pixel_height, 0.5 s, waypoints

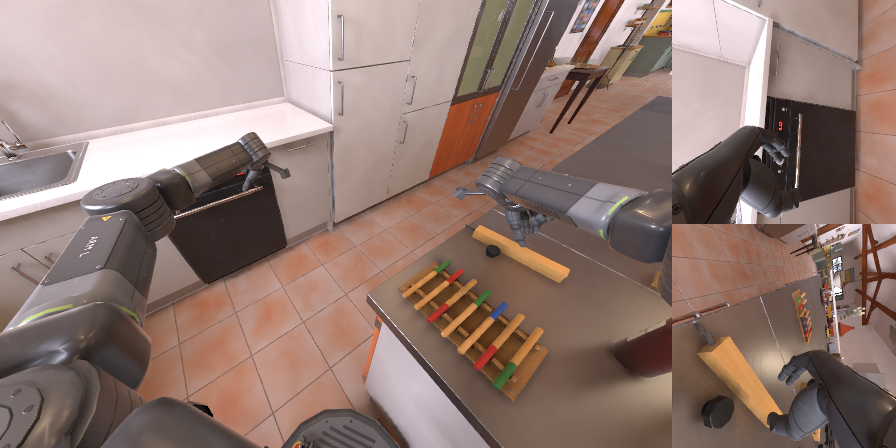R 487 425 406, 38 82 -43, 75 -1 66, 46, tips 15 16 125, 23 77 125, 6 78 125, -10 40 66, -21 39 60. L -316 425 681, -57 82 4, -6 0 -100, 46, tips 15 -16 124, 24 -77 125, 6 -77 125, -10 -40 66, -22 -39 60. Base. Head 21 40. Camera 498, -1 68 73, 100 2 0

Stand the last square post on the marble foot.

R516247025499500500500t500500500i500500500m500500500r500500500l500500500 L248182073500500500501r500500500l500500500 B500500500
